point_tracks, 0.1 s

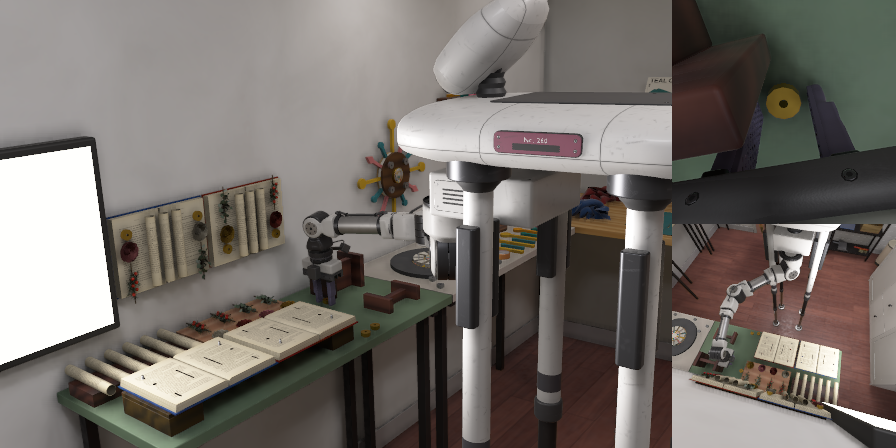R -30 214 2028, 9 95 30, 76 12 -64, 37. Base. Camera 723, -5 -97 -25
0: (320.4, 258.8, 1.992)
1: (317.2, 296.4, 2.046)
2: (332.2, 300.2, 2.009)
base: (0.000, 0.000, 0.000)

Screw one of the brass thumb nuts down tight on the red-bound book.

0: (320.4, 258.8, 1.992)
1: (322.0, 297.5, 2.034)
2: (327.3, 298.9, 2.021)
